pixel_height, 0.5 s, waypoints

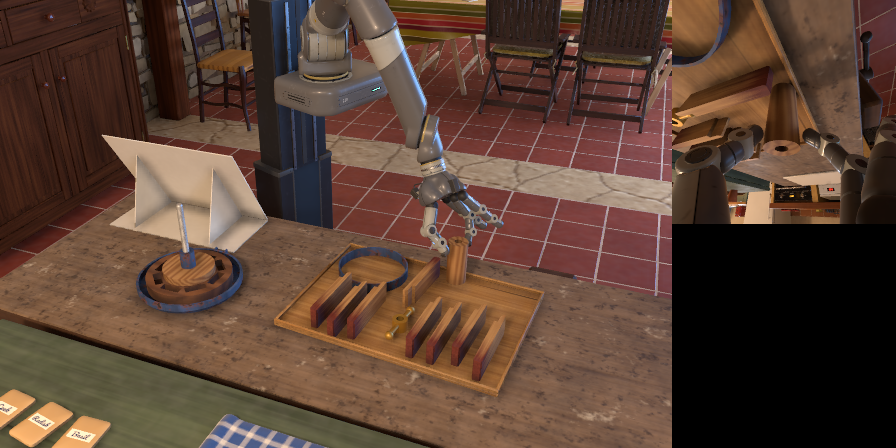R 270 848 1422, 28 87 -40, 82 -1 57, 51, tips 0 -39 175, 30 122 160, 0 35 177, -30 120 161. Base. Camera 957, -1 49 87, 100 2 0

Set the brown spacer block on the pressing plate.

R456245102500500500509t500496501i500503497m500506501r500505495 B500500500
